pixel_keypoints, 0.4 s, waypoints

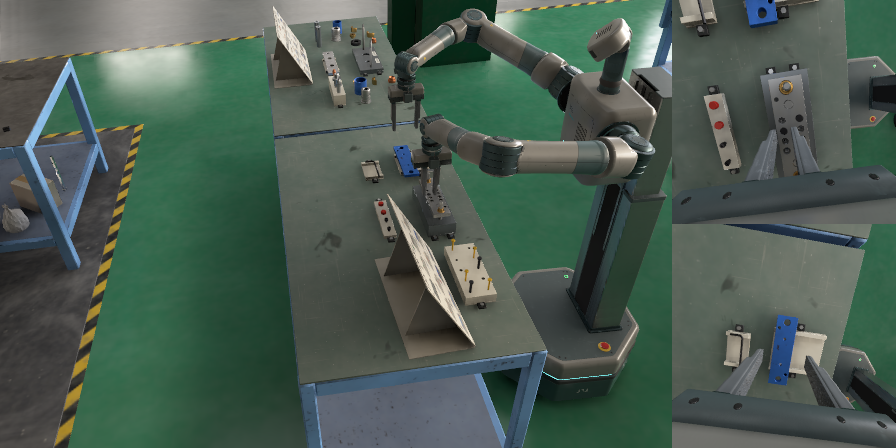R 268 -380 2343, 5 77 63, 99 -13 8, 76. L 326 -114 2107, 5 77 63, 99 -12 6, 26. Base. Camera 1360, -5 -77 -63

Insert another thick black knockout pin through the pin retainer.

R568311500555355500580351500 L616414420620459423606461423 B500500500
